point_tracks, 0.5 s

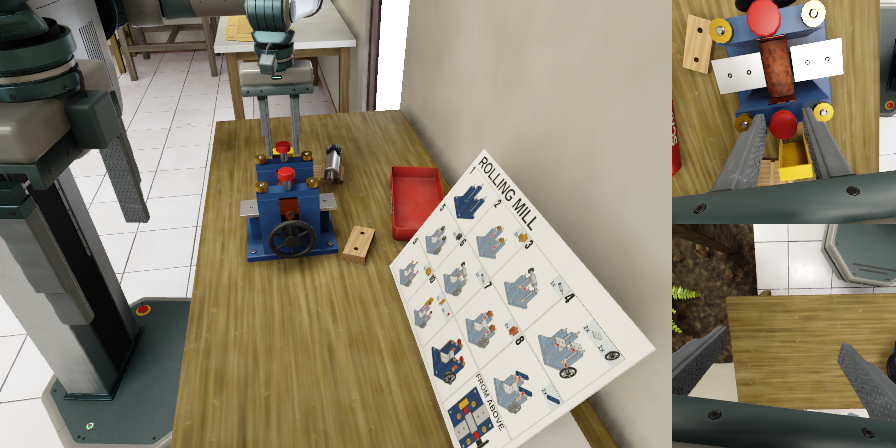R -219 30 425, 0 78 62, 2 -62 78, 128. L -108 -154 891, 0 79 62, -99 8 -10, 41. Base. Camera 1424, 0 -79 -62
0: (59.2, 141.8, 0.350)
1: (70.2, 313.9, 0.367)
2: (135.9, 208.1, 0.483)
10: (276.8, 88.7, 0.817)
11: (266.5, 147.5, 0.888)
12: (296.9, 145.5, 0.895)
base: (0.000, 0.000, 0.000)

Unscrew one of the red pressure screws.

0: (59.4, 141.4, 0.350)
1: (70.4, 313.5, 0.367)
2: (136.1, 207.8, 0.483)
10: (276.9, 88.5, 0.818)
11: (272.3, 147.0, 0.890)
12: (291.3, 145.6, 0.894)
base: (0.000, 0.000, -0.001)
